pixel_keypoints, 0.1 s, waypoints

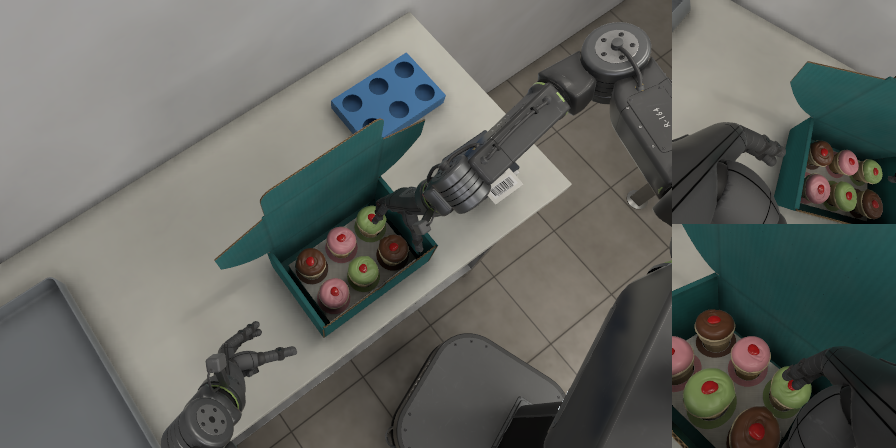R 113 14 1041, -1 68 73, -70 -53 48, 81, tips 12 -11 103, 20 89 104, 5 90 106, -8 34 54, -18 33 50. L -99 177 867, 76 -30 57, 63 18 -75, 81, tips 13 10 103, 20 -89 104, 5 -89 106, -8 -34 56, -18 -32 50. Base. Camera 1139, 1 -33 -94

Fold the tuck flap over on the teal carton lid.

R572411506575522473546477497t500500500i500500500m500499500r500500501l500500499 L369732509452670493421655502t500500500i500499500m500500500r500500498l500500500 B500500500
